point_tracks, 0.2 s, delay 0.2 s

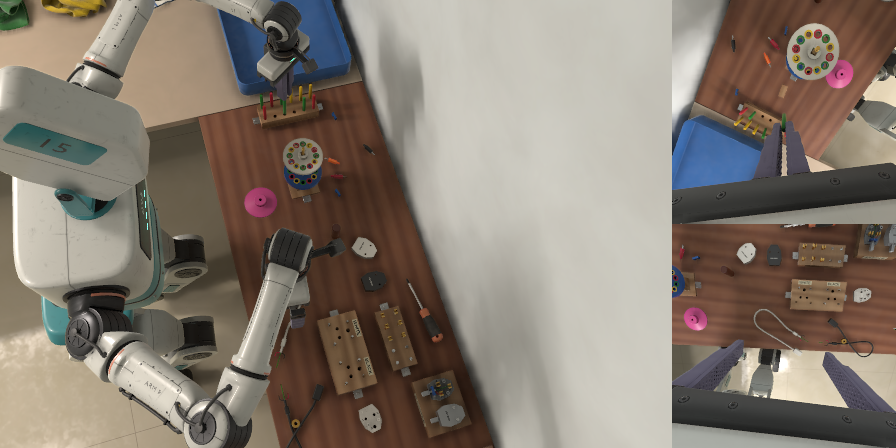R -90 134 1233, -6 36 93, 19 92 -34, 128. L -125 -319 1471, -7 35 93, -60 73 -32, 7. Base. Camera 1514, 6 -36 -93
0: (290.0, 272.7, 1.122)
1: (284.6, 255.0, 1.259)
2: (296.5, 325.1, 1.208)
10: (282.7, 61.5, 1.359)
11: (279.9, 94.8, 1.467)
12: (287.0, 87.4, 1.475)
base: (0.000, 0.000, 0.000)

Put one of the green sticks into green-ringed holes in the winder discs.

0: (289.9, 272.6, 1.121)
1: (284.4, 254.9, 1.258)
2: (296.4, 324.9, 1.208)
10: (299.5, 80.4, 1.297)
11: (295.5, 112.7, 1.405)
12: (302.5, 108.3, 1.411)
